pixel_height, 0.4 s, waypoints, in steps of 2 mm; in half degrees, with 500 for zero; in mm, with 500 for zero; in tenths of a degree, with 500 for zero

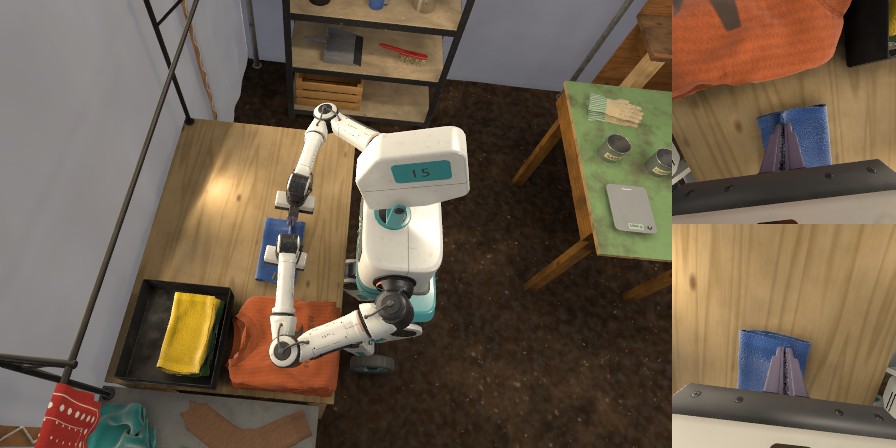R -80 1453 746, -12 99 0, 99 12 -9, 3. L -102 1454 549, -11 99 3, -98 -12 15, 4. Base. Camera 2304, 5 89 45, 100 -6 0

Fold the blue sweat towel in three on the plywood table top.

R294223418500500500502 L286273417498500502501 B499500500
